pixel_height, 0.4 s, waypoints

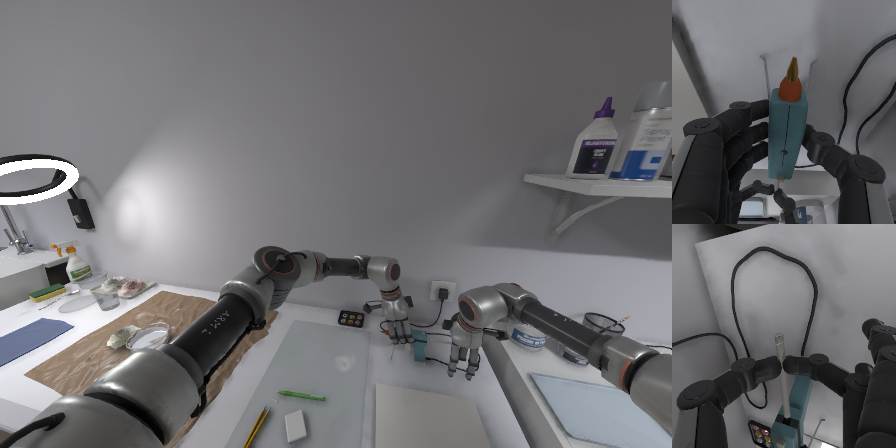R 360 555 533, 10 91 40, -21 41 -89, 0, tips 0 -11 129, 23 77 145, 0 7 131, -23 78 145. L 212 548 568, 31 95 -4, 21 -3 98, 22, tips 0 21 144, 23 -19 146, 0 -19 146, -23 -19 146. Base. Camera 642, 0 31 95, 100 0 0

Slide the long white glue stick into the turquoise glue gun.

R452343087500500500499t500516488i500500500m500475479r500500500 L402333094500500500485t500474488i500514495m500514495r500515495 B500500500
